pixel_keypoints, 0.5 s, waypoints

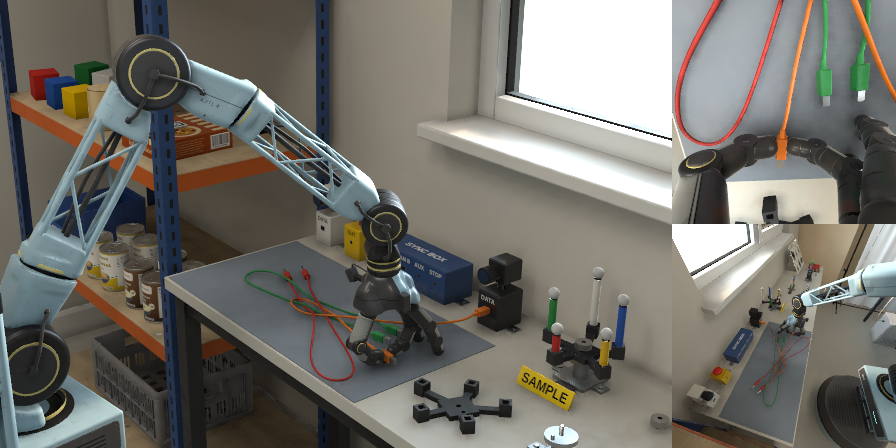R 92 243 1931, 5 92 40, 81 -26 52, 8, tips 0 -19 157, 30 99 174, 0 12 160, -30 97 176. Camera 1688, 0 -93 -37

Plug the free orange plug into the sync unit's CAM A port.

R548615502544704502553699500t500504498i500496502m500493496r500499500
